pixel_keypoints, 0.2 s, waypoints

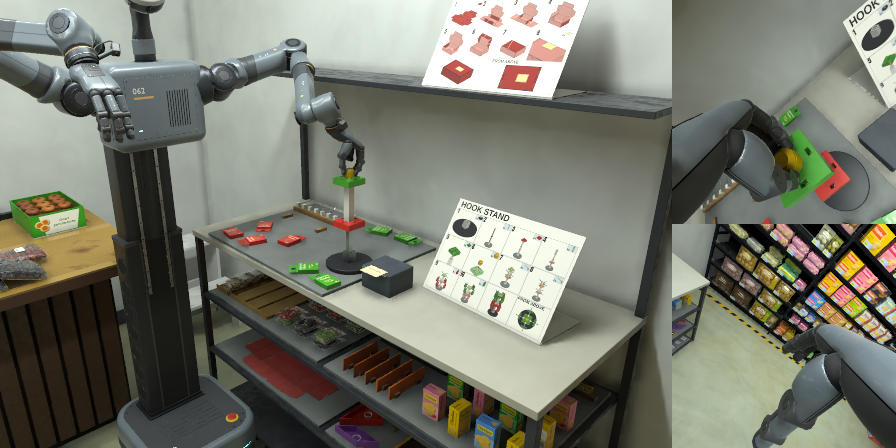R -461 -194 1152, 1 94 35, 67 25 -69, 96, tips 17 -13 122, 29 106 123, 6 107 125, -18 107 121. L 43 -170 1774, -11 96 27, -80 8 -60, 25, tips 17 -25 123, 25 -66 124, 6 -67 124, -13 -40 64. Base. Camera 806, -1 -94 -35

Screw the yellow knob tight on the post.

R268269500 L518364496508418506517420494t503472491i499516495m500514495r500500498 B500500500
